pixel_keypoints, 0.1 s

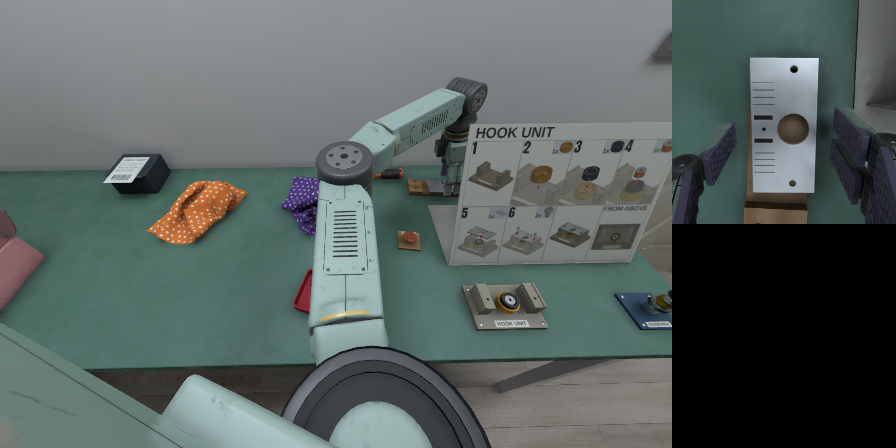R 329 -128 764, 18 63 75, 0 76 -64, 74. Base. Head 22 50. Camera 1324, 0 -64 -77

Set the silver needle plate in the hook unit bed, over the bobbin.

R617386510606422509615454509 B500500500 E500500
